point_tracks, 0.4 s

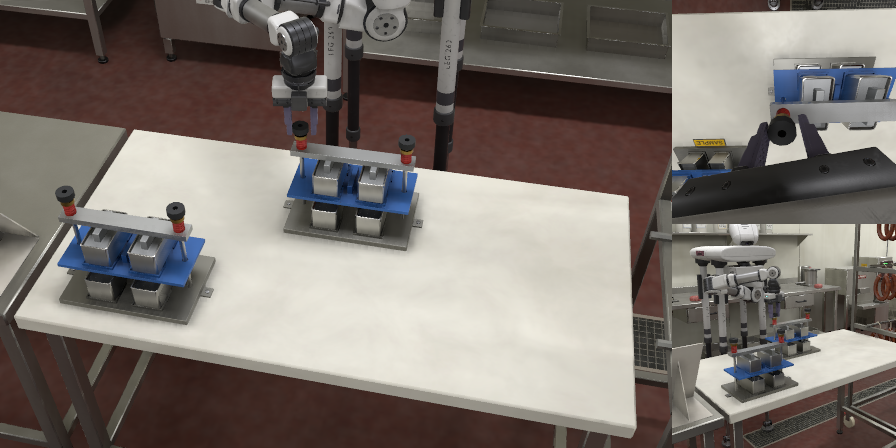R -73 -205 1818, 1 72 69, 100 0 -2, 40. Base. Camera 2140, -1 -72 -69
0: (298.5, 80.1, 1.735)
1: (286.6, 127.2, 1.819)
2: (314.7, 127.2, 1.818)
base: (0.000, 0.000, 0.000)

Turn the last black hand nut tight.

0: (298.4, 80.1, 1.735)
1: (290.7, 127.2, 1.819)
2: (310.6, 127.2, 1.818)
